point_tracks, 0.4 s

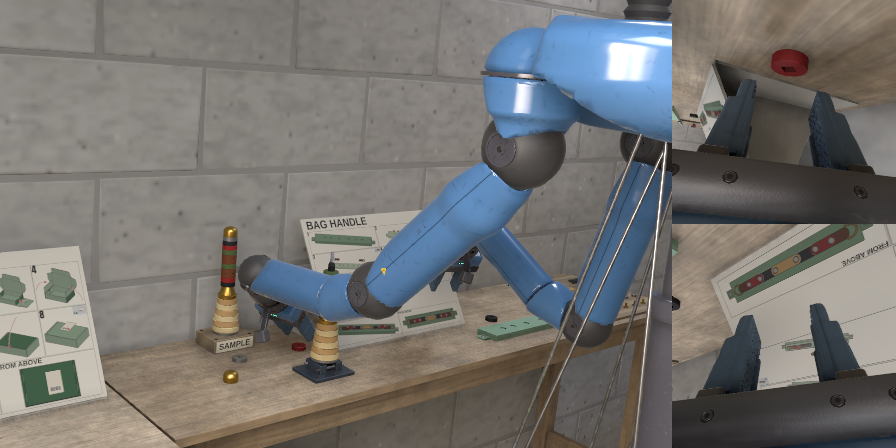R 252 140 1886, -22 67 71, -96 -2 -27, 43. L -81 229 1739, 32 59 74, -84 -17 51, 46. Base. Camera 622, 8 -98 -20
0: (460.0, 249.9, 1.801)
1: (455.4, 282.9, 1.895)
2: (430.5, 282.8, 1.878)
10: (276.3, 300.5, 1.650)
11: (285.1, 325.7, 1.755)
12: (310.1, 333.1, 1.722)
base: (0.000, 0.000, 0.000)

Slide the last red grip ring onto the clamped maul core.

0: (459.9, 249.9, 1.801)
1: (455.3, 282.9, 1.895)
2: (430.4, 282.8, 1.878)
10: (277.8, 310.6, 1.662)
11: (286.3, 335.0, 1.768)
12: (311.2, 342.5, 1.734)
